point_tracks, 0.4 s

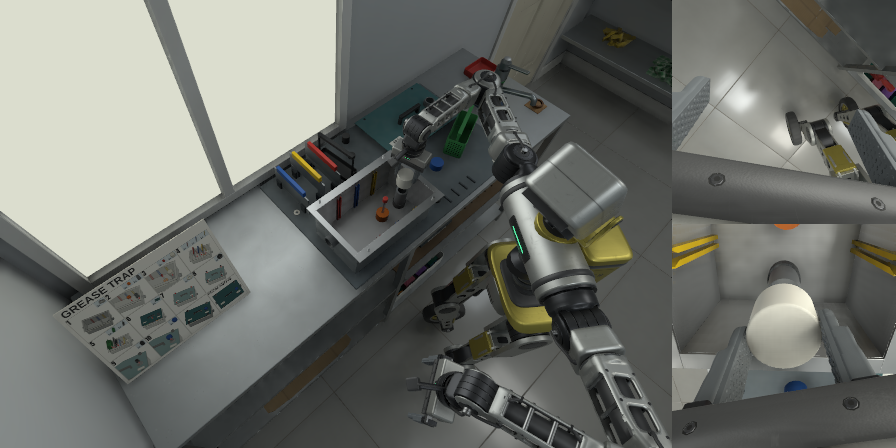R 225 -158 1295, -1 51 86, -83 -49 28, 52. L 190 366 897, -27 34 90, 35 -84 42, 110. Base. Camera 1219, 1 -51 -86
0: (411.4, 149.1, 1.192)
1: (414.9, 179.1, 1.285)
2: (395.2, 168.9, 1.305)
10: (448.6, 389.3, 0.789)
11: (427.6, 358.9, 0.925)
12: (412.5, 417.9, 0.870)
base: (0.000, 0.000, 0.000)

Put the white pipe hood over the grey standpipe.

0: (409.4, 157.7, 1.225)
1: (412.2, 186.0, 1.319)
2: (394.5, 176.7, 1.338)
